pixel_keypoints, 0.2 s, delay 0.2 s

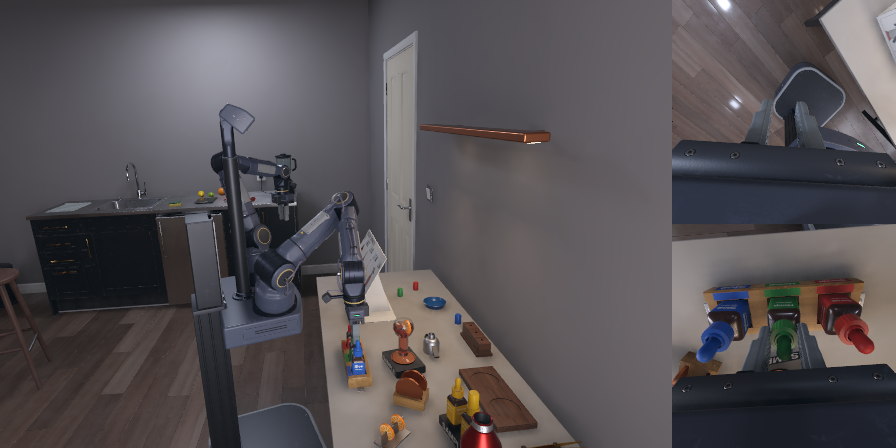R 62 366 1328, 4 97 26, -11 -25 96, 28. L -252 -32 1999, 4 96 26, 77 13 -63, 25. Base. Camera 808, -4 -96 -26

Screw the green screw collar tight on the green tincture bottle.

R517616501519674497517660505 L446453500451490500444488500 B500500500
